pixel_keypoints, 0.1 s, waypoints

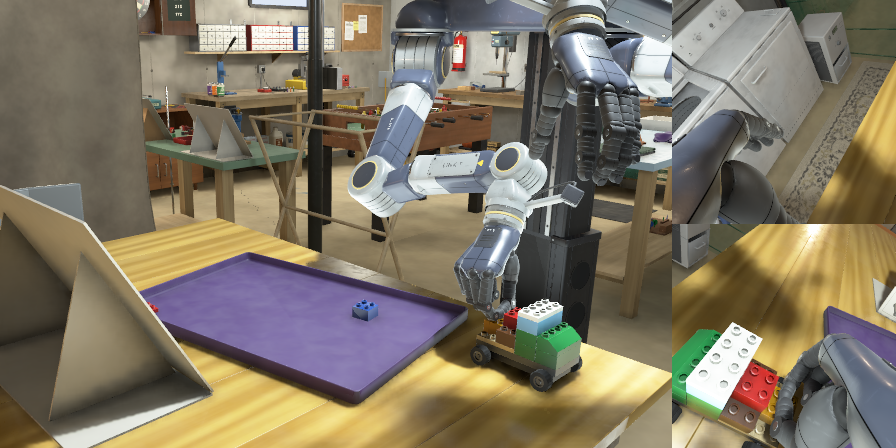R 239 141 968, 14 98 13, -73 19 -65, 0, tips 17 40 106, 19 50 107, 7 44 64, -10 41 57, -22 41 52. L 246 -71 720, -17 95 24, -19 -28 94, 96, tips 15 12 123, 21 -106 124, 4 -106 125, -13 -107 122, -28 -104 102. Base. Camera 1426, 1 -96 -27

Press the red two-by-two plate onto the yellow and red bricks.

R651523500665640499657646499t502510493i502493494m500500502r500500501l501499501 L751235500 B500500500
